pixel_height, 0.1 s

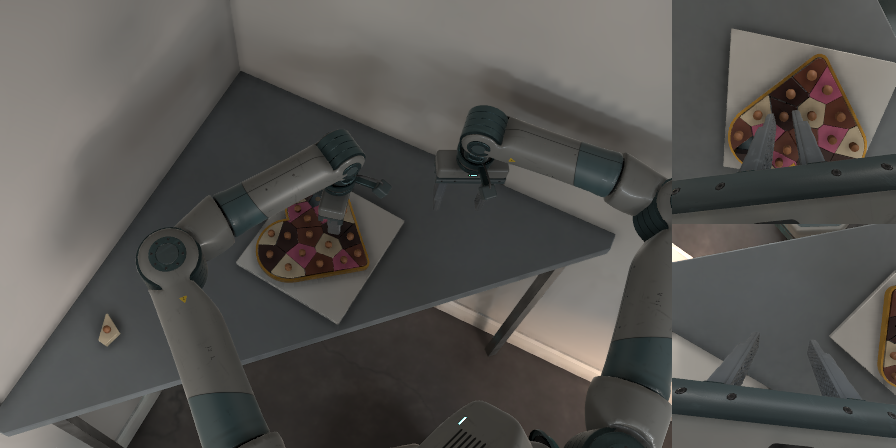R 275 1277 680, 0 100 0, -100 0 0, 74. L 31 1319 656, 0 100 0, -22 0 -98, 26. Base. Camera 1374, 2 90 44, 100 -2 0

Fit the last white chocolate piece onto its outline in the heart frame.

R456202097 L326222066 B500500500
